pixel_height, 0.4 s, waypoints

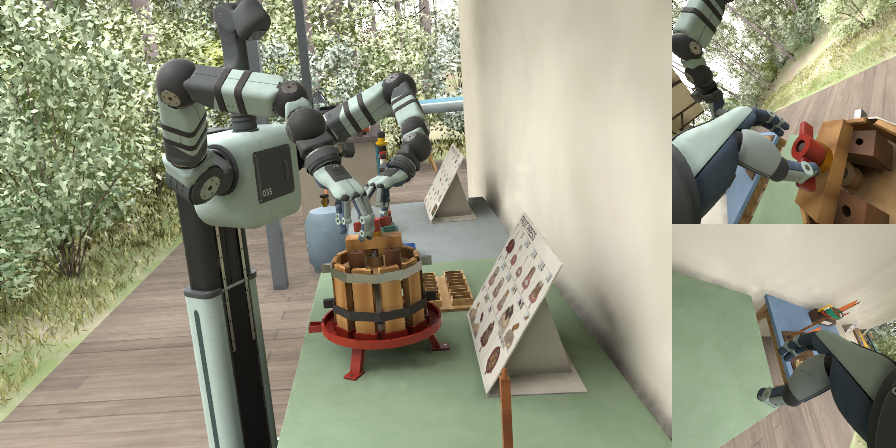R 1 297 1140, 1 100 0, 55 0 -83, 53, tips 13 6 104, 20 72 105, 6 72 105, -8 34 55. L 48 359 1478, -25 93 -26, 63 36 69, 60, tips 22 -2 104, 20 -74 106, 5 -74 105, -8 -34 55. Base. Camera 686, -2 24 97, 99 10 0

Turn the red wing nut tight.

R354230387500500500501t500499500i500501500m500499500r500500500 L372214330500500499484t474491498i500500500m500501500r500500500 B500500500
